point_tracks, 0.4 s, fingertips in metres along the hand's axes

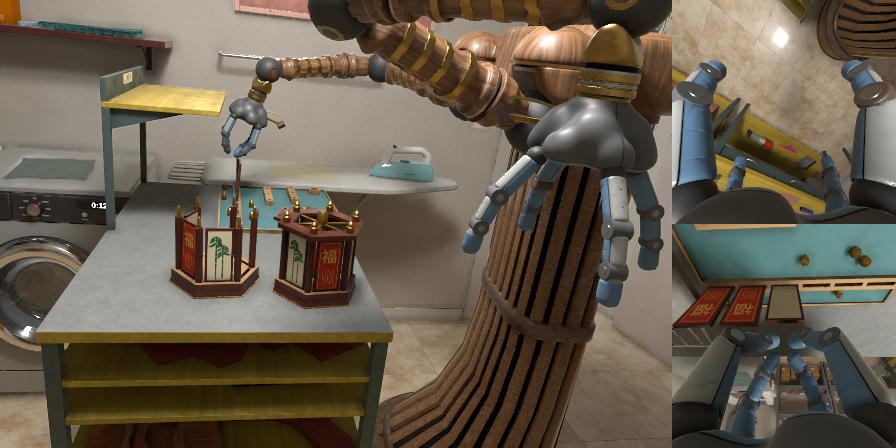R -339 -242 1667, -45 86 24, -50 -2 -87, 23, tips 0 -22 177, 22 0 176, 0 21 176, -22 0 176. L 274 31 616, -11 94 33, -2 -33 94, 195, tips 0 110 179, 110 0 179, 0 -110 179, -110 0 179. Base. Camera 544, 10 -94 -33
0: (246.7, 115.9, 1.638)
1: (236.3, 150.2, 1.686)
2: (227.4, 148.3, 1.648)
3 thumb: (0.000, -0.022, 0.177)
4 index: (0.022, 0.000, 0.176)
5 middle: (0.000, 0.021, 0.176)
6 ring: (-0.022, 0.000, 0.176)
10: (587.3, 150.9, 0.576)
11: (526.9, 219.4, 0.717)
12: (607.4, 288.7, 0.514)
13 thumb: (0.000, 0.110, 0.179)
14 index: (0.110, 0.000, 0.179)
15 middle: (0.000, -0.110, 0.179)
16 ring: (-0.110, 0.000, 0.179)
base: (0.000, 0.000, 0.000)

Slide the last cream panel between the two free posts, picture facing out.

0: (248.2, 115.0, 1.636)
1: (243.2, 150.4, 1.691)
2: (232.5, 149.6, 1.648)
3 thumb: (0.000, -0.025, 0.179)
4 index: (0.026, 0.000, 0.179)
5 middle: (0.000, 0.026, 0.179)
6 ring: (-0.026, 0.000, 0.179)
10: (587.5, 151.0, 0.576)
11: (527.0, 219.3, 0.717)
12: (607.4, 288.9, 0.514)
